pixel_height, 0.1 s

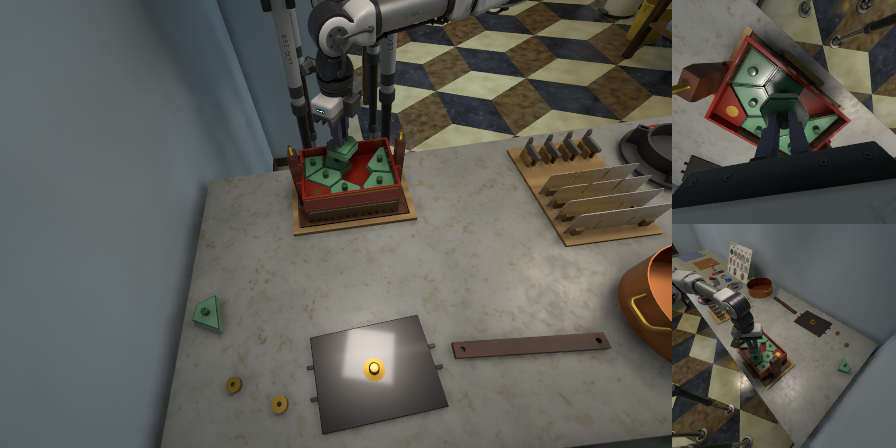R -31 452 538, -1 100 0, 55 0 83, 14. Base. Camera 623, -8 83 56, 100 9 0

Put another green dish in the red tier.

R351145167500495499487 B500500500
